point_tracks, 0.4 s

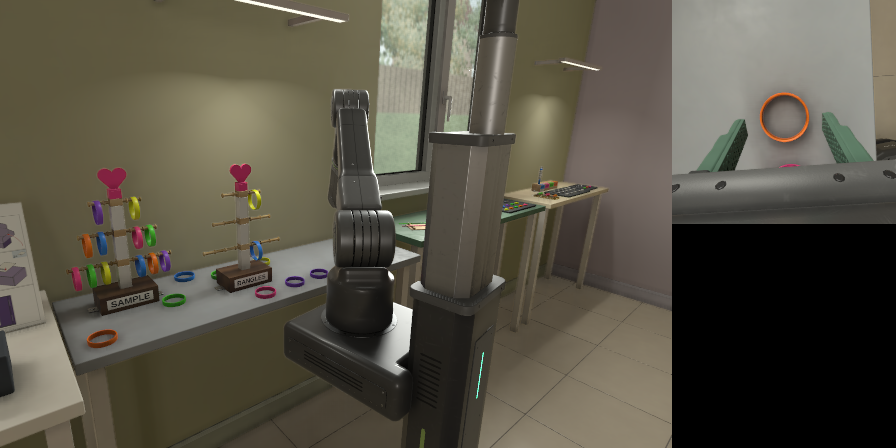R 122 68 1514, 25 83 49, 66 22 -72, 76. Base. Camera 522, 3 -96 -27
0: (360.5, 214.0, 1.456)
1: (358.5, 237.9, 1.549)
2: (377.0, 244.4, 1.480)
base: (0.000, 0.000, 0.000)

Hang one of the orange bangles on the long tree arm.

0: (361.2, 220.7, 1.466)
1: (359.3, 243.9, 1.560)
2: (377.7, 250.7, 1.491)
